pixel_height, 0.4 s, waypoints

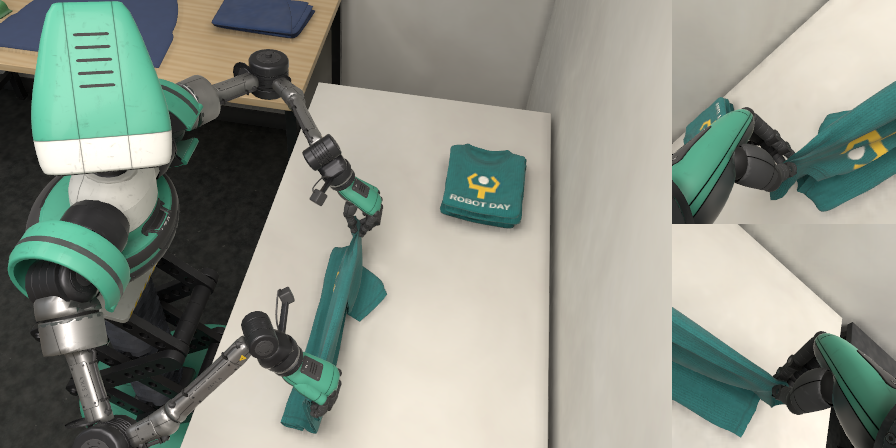R -34 1143 578, -8 100 3, 97 8 -21, 0, tips 15 37 124, 22 50 125, 2 47 125, -12 47 122, -28 49 109. L 54 1143 977, -8 100 1, -97 -8 22, 1, tips 15 -35 125, 21 -52 126, 3 -51 125, -13 -48 122, -28 -49 109. Base. Camera 1268, 0 75 66, 100 0 0

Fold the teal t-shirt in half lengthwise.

R328401100501500509500t504532485i497481491m503491495r500501500l500500500 L368237100502500509499t504466484i499519491m501509496r500501500 B500500500
